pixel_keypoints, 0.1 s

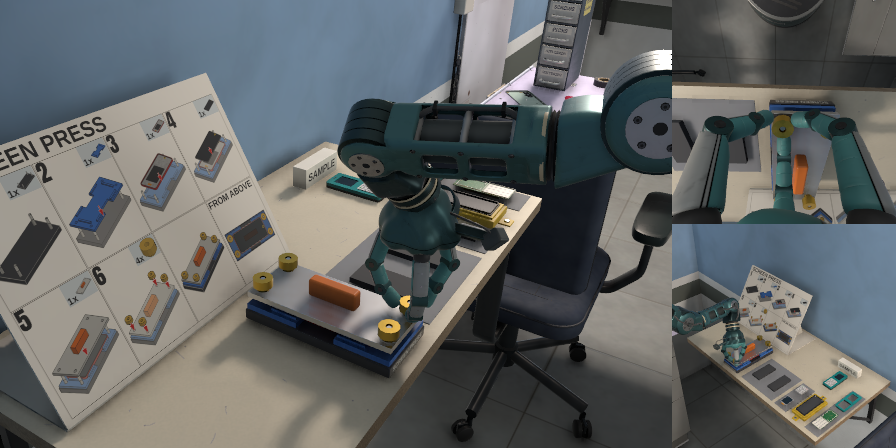R 94 98 829, -3 88 48, -86 23 -46, 26, tips 0 -23 151, 16 9 151, -19 11 151. Base. Camera 1392, 3 -87 -49

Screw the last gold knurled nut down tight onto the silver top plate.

R584491499580604506568629492i500499500m502499500
